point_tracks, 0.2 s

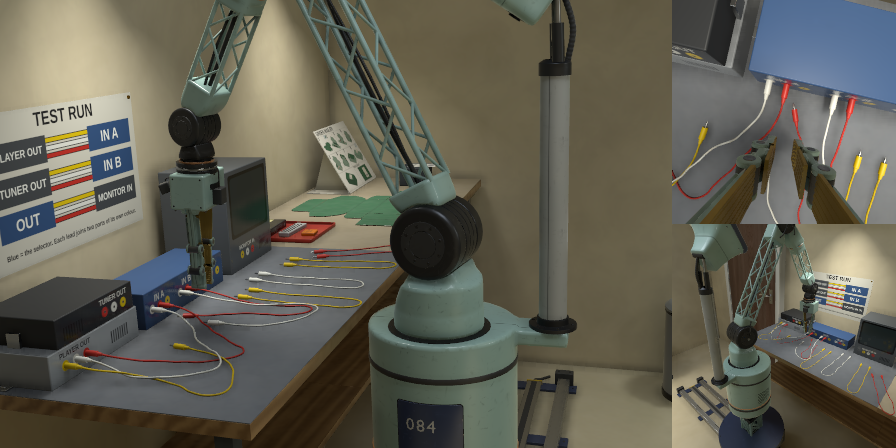R -301 116 1885, 1 97 25, 25 -24 94, 26. Base. Camera 1434, -5 -97 -23
0: (198.6, 223.0, 1.855)
1: (197.0, 277.9, 1.864)
2: (205.1, 271.7, 1.907)
base: (0.000, 0.000, 0.000)

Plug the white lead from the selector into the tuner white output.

0: (201.1, 224.8, 1.837)
1: (200.1, 280.4, 1.843)
2: (207.7, 274.4, 1.886)
